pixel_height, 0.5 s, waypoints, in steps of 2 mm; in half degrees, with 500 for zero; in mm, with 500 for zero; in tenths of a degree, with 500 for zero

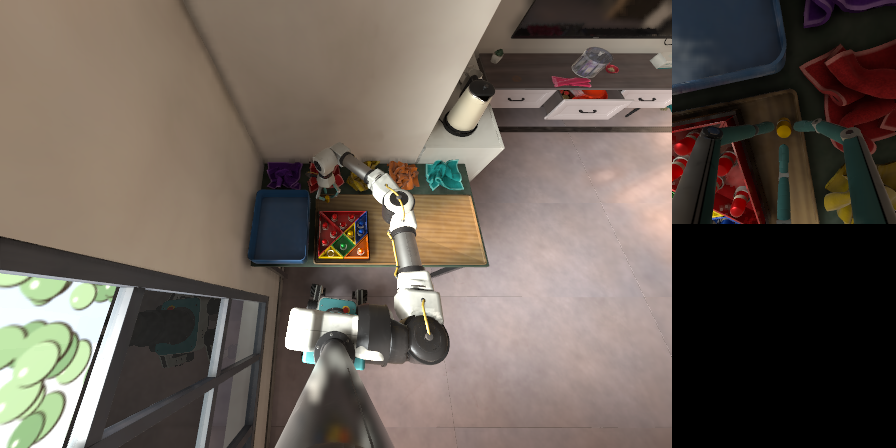R -48 1050 561, 0 100 0, 66 1 75, 34, tips 0 -23 199, 20 11 200, -20 11 200. Base. Camera 1830, 0 93 36, 100 0 0

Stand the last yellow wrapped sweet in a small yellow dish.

R326196383500501500472t500509499i490494499m509495499 B500501500
